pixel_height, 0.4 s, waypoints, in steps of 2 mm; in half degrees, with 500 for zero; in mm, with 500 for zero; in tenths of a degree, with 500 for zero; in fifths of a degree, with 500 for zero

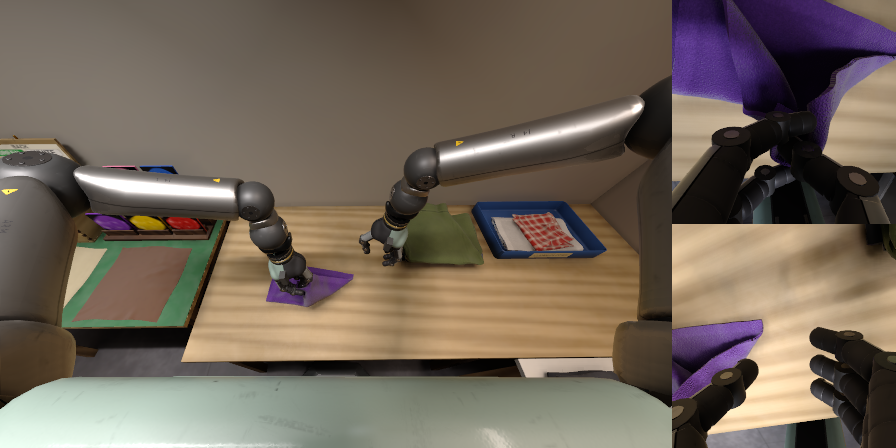R 121 569 334, -13 99 0, 96 13 -26, 40, tips 0 -29 145, 23 28 147, 0 28 147, -23 28 147. L -105 611 253, 15 98 -10, 99 -15 4, 0, tips 0 4 144, 23 13 140, 0 -14 148, -23 6 141. Base. Head 0 52. Camera 1489, 0 79 61, 100 0 0

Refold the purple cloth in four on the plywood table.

R376252460500500500499t500500500i500500500m500501500r500500500 L304295442492492500499t500477485i500501500m500523491r500502499 B500500500
